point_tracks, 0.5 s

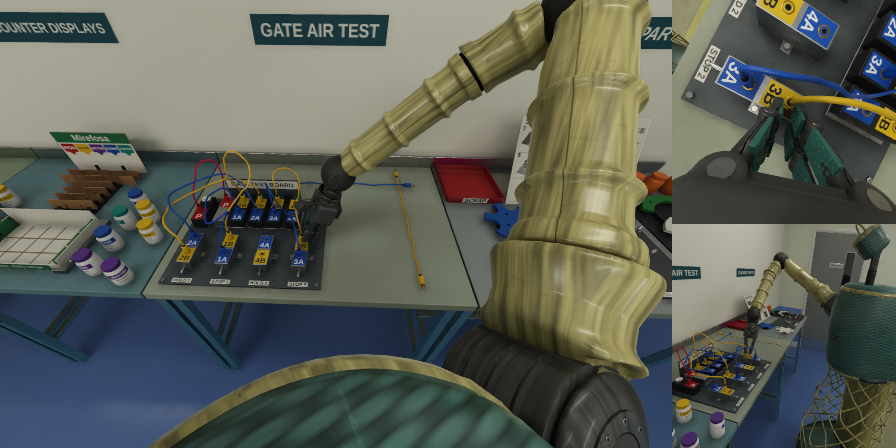R -75 32 802, -35 67 66, -16 -74 66, 13. Base. Head -30 46. Camera 669, 0 -69 -72
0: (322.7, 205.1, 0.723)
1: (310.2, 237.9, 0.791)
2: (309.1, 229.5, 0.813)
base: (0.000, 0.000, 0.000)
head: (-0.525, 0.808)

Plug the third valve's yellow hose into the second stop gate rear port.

0: (323.1, 205.0, 0.722)
1: (310.8, 239.9, 0.785)
2: (309.2, 227.6, 0.817)
head: (-0.523, 0.807)
